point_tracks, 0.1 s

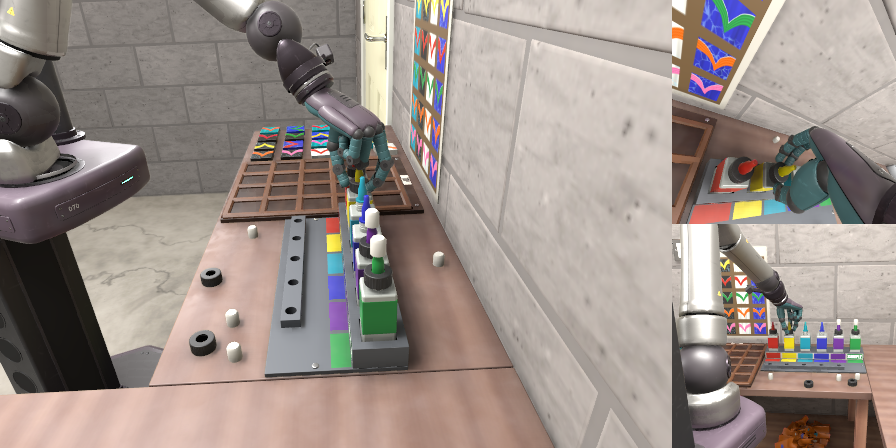R 34 -66 681, 4 92 40, 91 13 -39, 26, tips 10 27 124, 25 67 125, 6 68 125, -9 41 57, -22 41 52. Base. Camera 370, -4 -88 -47
0: (355.7, 95.5, 0.633)
1: (343.5, 177.0, 0.690)
2: (372.1, 179.7, 0.672)
3: (0.010, 0.027, 0.124)
4: (0.025, 0.067, 0.125)
5: (0.006, 0.068, 0.125)
6: (-0.009, 0.041, 0.057)
7: (-0.022, 0.041, 0.052)
base: (0.000, 0.000, 0.000)

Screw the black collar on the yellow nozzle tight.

0: (355.4, 75.3, 0.613)
1: (336.1, 158.5, 0.679)
2: (378.2, 162.7, 0.656)
3: (0.013, 0.017, 0.124)
4: (0.024, 0.079, 0.125)
5: (0.006, 0.076, 0.125)
6: (-0.010, 0.040, 0.061)
7: (-0.022, 0.040, 0.055)
